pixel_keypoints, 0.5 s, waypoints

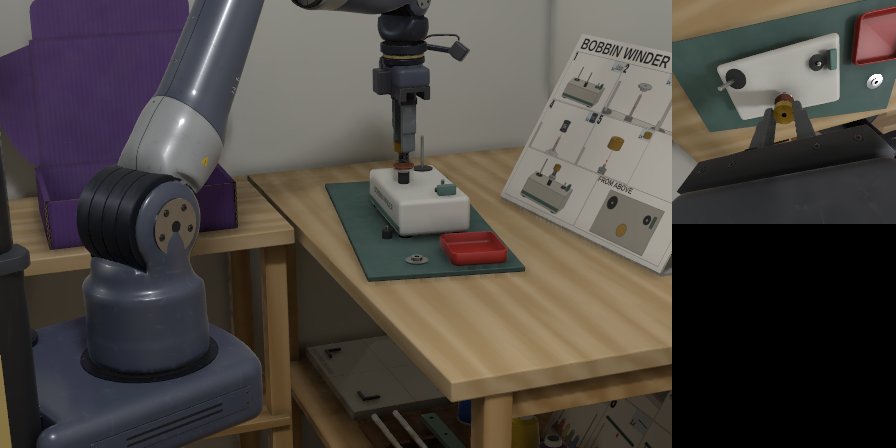R 105 -128 1719, 3 95 31, 25 30 -92, 27. Base. Camera 1337, -2 -95 -30

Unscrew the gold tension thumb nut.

R565259500559372496574378505 B500500500
